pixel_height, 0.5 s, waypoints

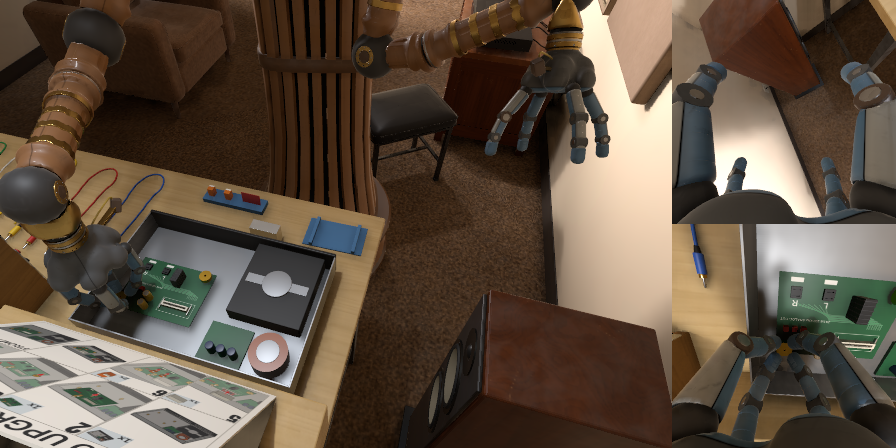R -424 697 383, 0 100 0, 55 0 -83, 20, tips 0 -19 180, 20 0 180, 0 20 179, -20 0 180. L 422 524 616, -1 82 -58, -100 0 2, 195, tips 0 110 179, 110 0 179, 0 -110 179, -110 0 179. Base. Camera 753, 0 78 63, 100 0 0

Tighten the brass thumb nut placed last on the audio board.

R117294052500500500480t500524483i463500473m500465475r536499474 L546148229501500501500 B500500500
